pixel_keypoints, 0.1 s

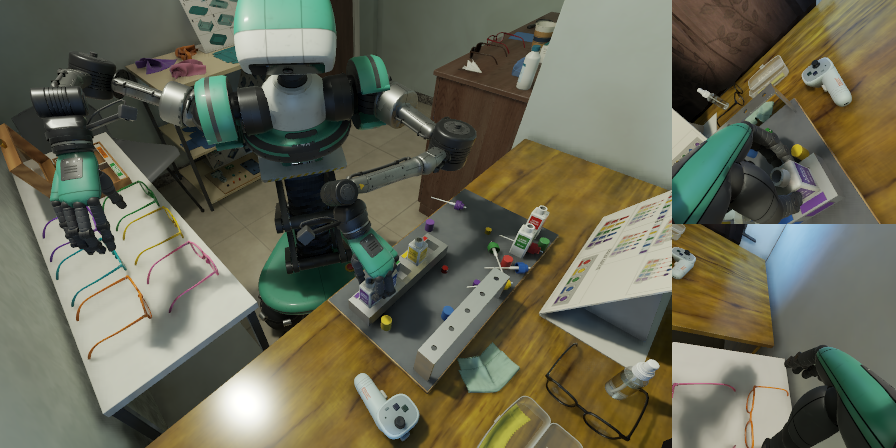R -420 -1 643, 5 71 70, 22 68 -70, 96, tips 15 -12 123, 21 106 124, 4 106 125, -13 107 122, -28 104 102. L 74 136 725, 5 68 73, -67 -52 53, 29, tips 15 -22 124, 24 -66 125, 6 -66 126, -10 -43 56, -22 -42 50. Base. Camera 706, -5 -71 -70

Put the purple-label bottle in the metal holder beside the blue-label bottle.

R242421500 L535542500528587495539601506t501483496i499508498m500509497r500500500l500500500 B500500500
